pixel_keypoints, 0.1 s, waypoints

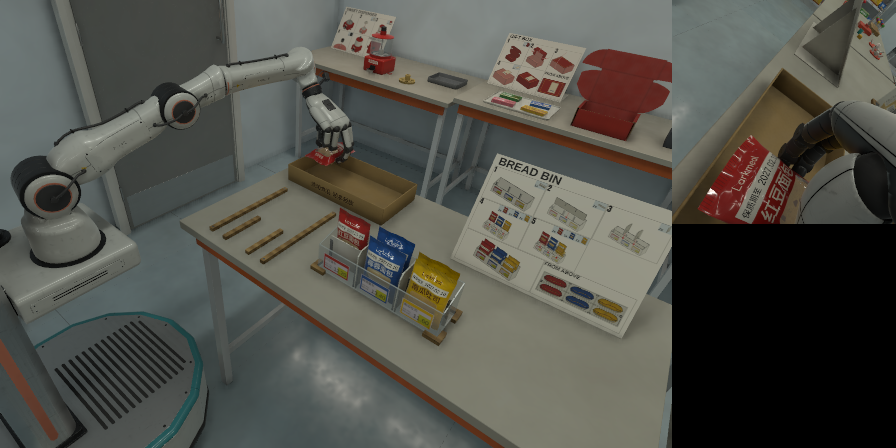R -13 -237 1396, -8 80 59, 78 42 -46, 59, tips 21 25 177, 34 106 178, 9 105 179, -14 57 92, -30 56 83. Base. Camera 723, 7 -81 -59

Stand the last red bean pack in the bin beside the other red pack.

R498341499487387496502397502t501507500i500496499m500497499r500500499l500500498 B500500500
